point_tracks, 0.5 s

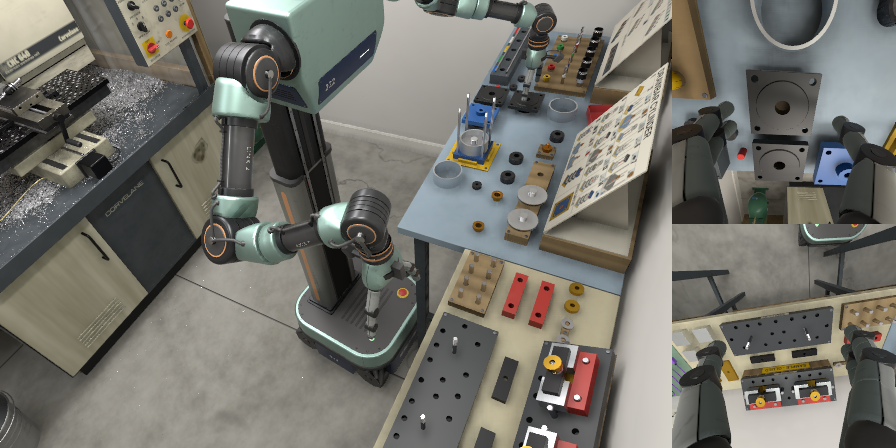R 108 149 885, 26 68 69, 56 -68 46, 126, tips 0 -75 146, 12 74 147, -12 74 147. L 655 -463 1551, 15 66 74, -48 70 -53, 109, tips 0 64 146, 12 -62 147, -12 -62 147. Base. Camera 1866, -15 -66 -74
0: (379.3, 261.6, 0.802)
1: (371.0, 330.0, 0.851)
2: (409.5, 272.4, 0.919)
3: (0.000, -0.075, 0.146)
4: (0.012, 0.074, 0.147)
5: (-0.012, 0.074, 0.147)
10: (534.8, 53.2, 1.462)
11: (523.4, 96.9, 1.517)
12: (533.4, 76.1, 1.585)
13: (0.000, 0.064, 0.146)
14: (0.012, -0.062, 0.147)
15: (-0.012, -0.062, 0.147)
base: (0.000, 0.000, 0.000)

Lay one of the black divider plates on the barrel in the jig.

0: (379.3, 261.7, 0.802)
1: (371.0, 330.1, 0.851)
2: (409.5, 272.4, 0.919)
10: (532.7, 62.3, 1.488)
11: (521.6, 104.9, 1.543)
12: (531.5, 84.0, 1.611)
14: (0.012, -0.063, 0.147)
